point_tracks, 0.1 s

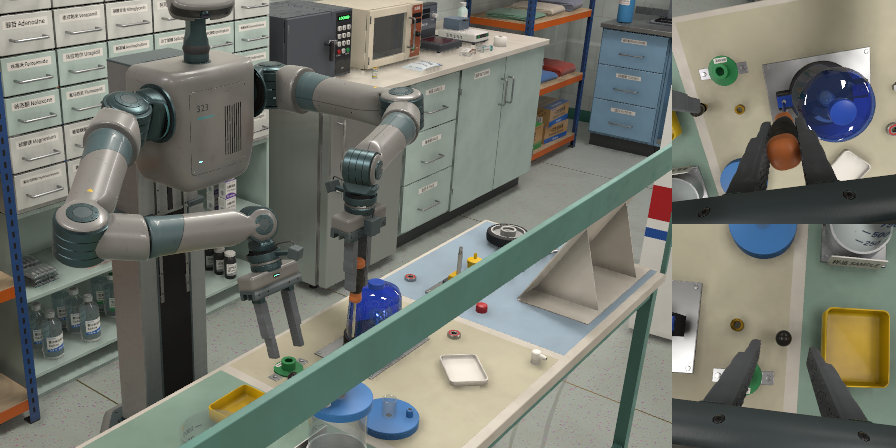R -102 249 1791, 22 96 15, -68 26 -69, 58. L 43 124 1868, -3 92 39, 63 -28 72, 29. Base. Camera 1020, 3 -92 -38
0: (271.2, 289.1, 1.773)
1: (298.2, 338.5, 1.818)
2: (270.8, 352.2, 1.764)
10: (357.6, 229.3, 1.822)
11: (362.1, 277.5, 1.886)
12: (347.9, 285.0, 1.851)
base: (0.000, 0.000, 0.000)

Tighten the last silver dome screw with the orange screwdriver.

0: (270.9, 288.8, 1.773)
1: (298.0, 338.2, 1.818)
2: (270.5, 351.9, 1.764)
10: (358.0, 228.1, 1.823)
11: (355.5, 276.1, 1.887)
12: (355.2, 284.2, 1.851)
